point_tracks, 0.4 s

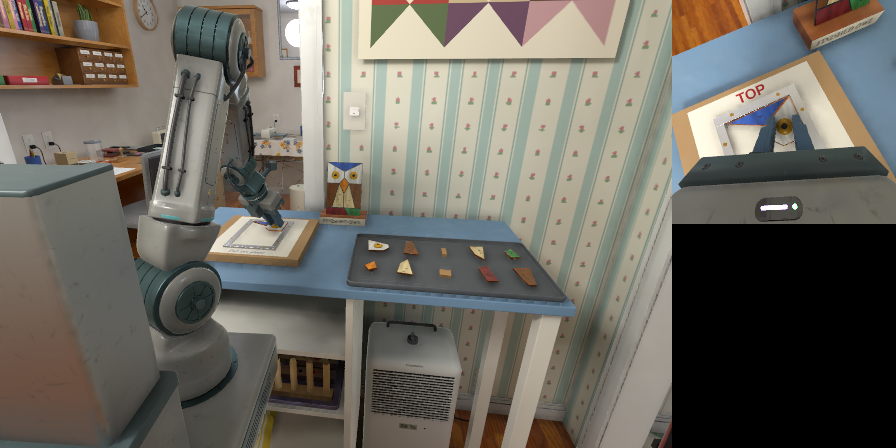R -177 -7 1041, 27 59 76, 88 17 -44, 23. Base. Camera 421, 0 -93 -36
0: (256.4, 193.9, 0.949)
1: (268.3, 219.4, 1.050)
2: (280.3, 221.9, 1.031)
base: (0.000, 0.000, 0.000)

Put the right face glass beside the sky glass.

0: (257.5, 195.0, 0.953)
1: (270.3, 220.6, 1.053)
2: (280.2, 222.6, 1.037)
